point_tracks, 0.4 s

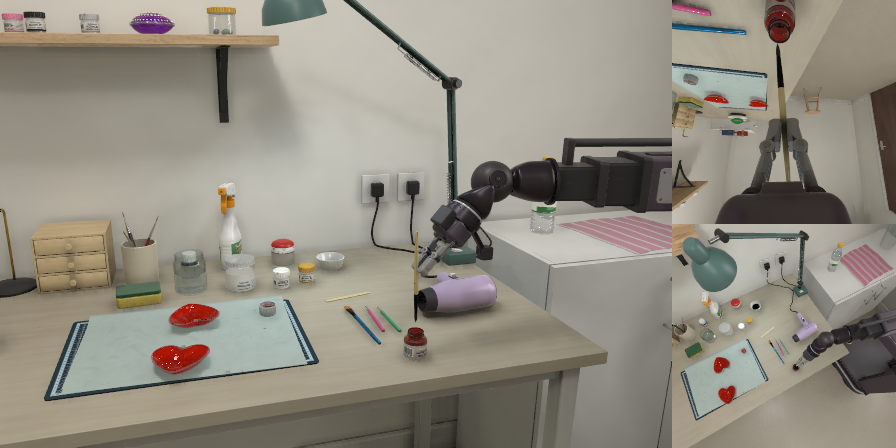R 149 74 994, -65 76 -7, 44 30 -85, 6. Camera 508, 0 -96 -26
0: (464.3, 213.3, 1.003)
1: (416.5, 263.1, 1.005)
2: (425.0, 268.4, 0.984)

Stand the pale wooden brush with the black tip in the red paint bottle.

0: (463.1, 231.8, 1.012)
1: (416.8, 281.9, 1.012)
2: (423.2, 286.3, 0.995)
